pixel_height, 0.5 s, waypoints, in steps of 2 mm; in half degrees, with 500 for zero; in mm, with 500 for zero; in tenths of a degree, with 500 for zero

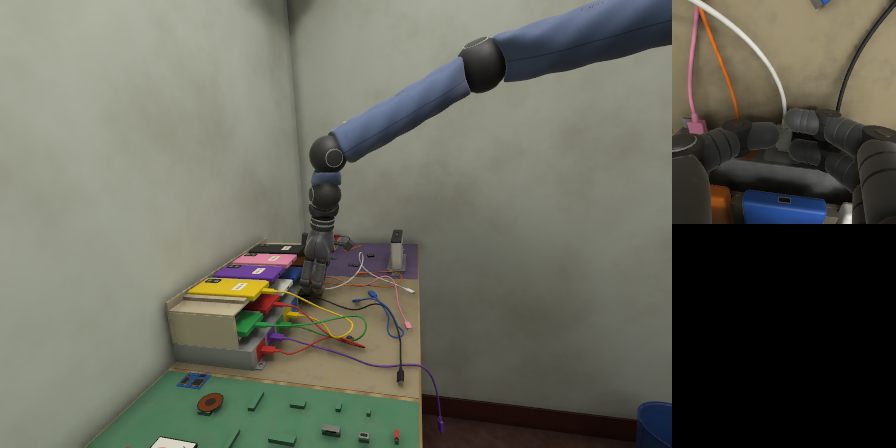R -73 374 828, -15 98 12, -23 8 -97, 5, tips 0 -15 159, 15 9 161, -15 15 161. Base. Camera 1200, -1 23 97, 100 5 0

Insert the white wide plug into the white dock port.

R313288413503500499495t500519487i500483489m500482490 B500500500
